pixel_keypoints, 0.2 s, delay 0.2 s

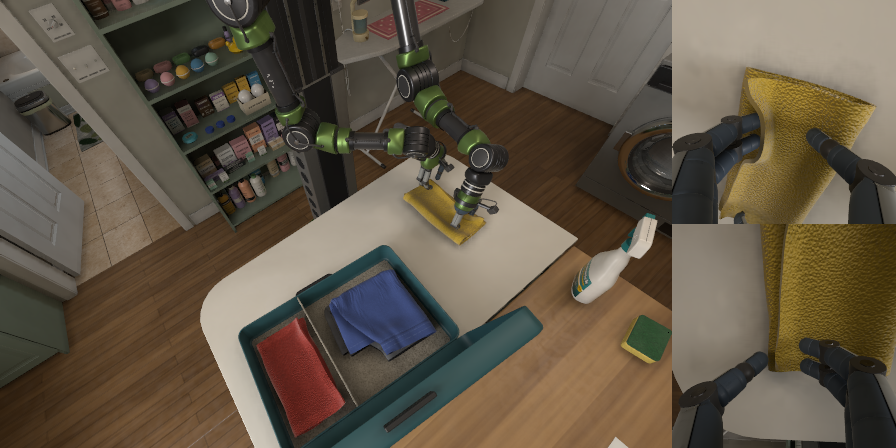R 339 -152 1113, 23 57 79, -78 60 -21, 31, tips 0 -25 145, 12 23 147, -12 23 146. L 404 -19 1010, 23 46 86, -65 73 -22, 44, tips 0 31 146, 12 -30 147, -12 -30 147. Base. Camera 895, -13 -58 -81

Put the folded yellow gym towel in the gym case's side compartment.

R598394503604424504592439503t500500500i500500500m500500500 L639458499629500499642474498t500500500i500500500m500500500
